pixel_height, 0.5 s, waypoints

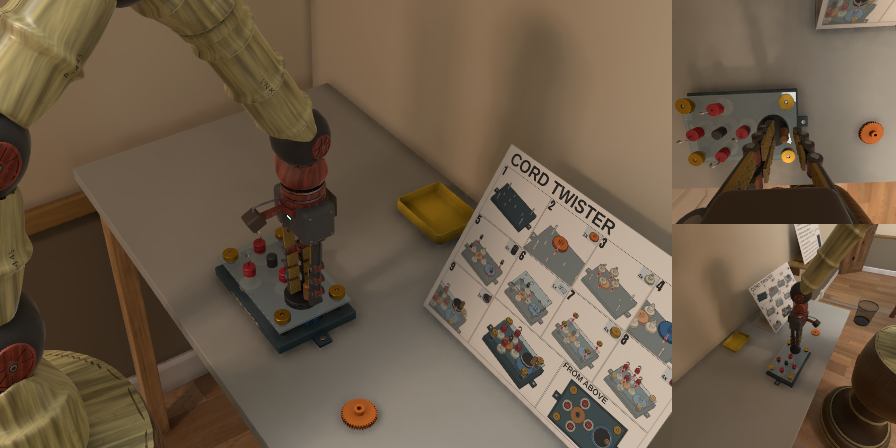R -52 947 998, 1 100 1, 54 0 -84, 30. Base. Camera 1034, -1 64 77, 100 1 0

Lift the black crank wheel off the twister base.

R307286085500500500470 B500500500
